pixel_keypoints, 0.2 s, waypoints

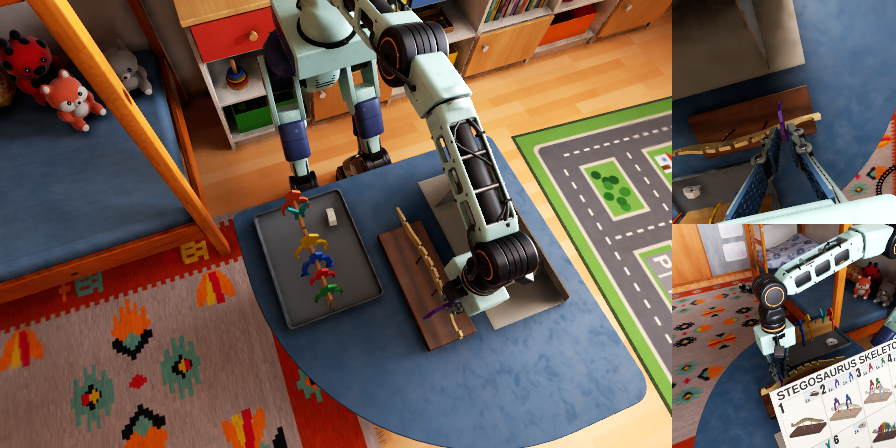R 239 162 828, -1 41 91, 35 86 -38, 15. Base. Camera 949, 0 -41 -91

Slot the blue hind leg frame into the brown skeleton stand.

R632586477610599480618622479
